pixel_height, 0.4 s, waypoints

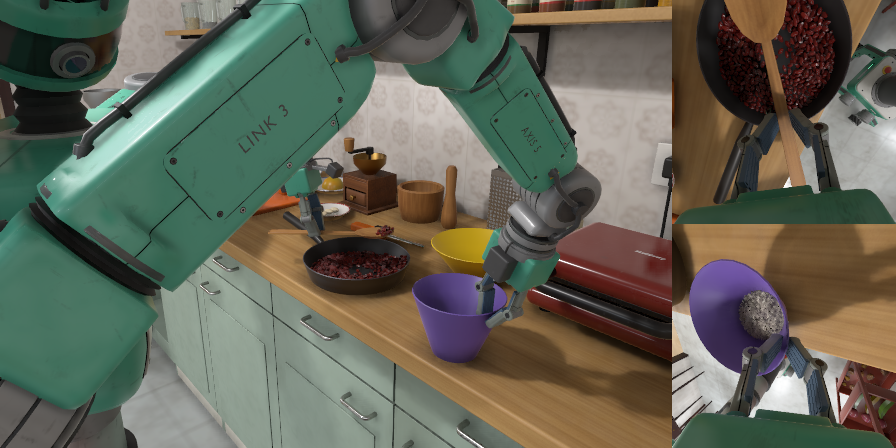R 210 374 644, -19 94 29, 50 35 -80, 6. L -48 375 1005, 23 97 -6, -30 1 -95, 16. Base. Camera 469, -1 34 94, 100 2 0

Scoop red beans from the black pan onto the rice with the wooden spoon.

R489313095500500500494 L317228099500501500484 B500500500
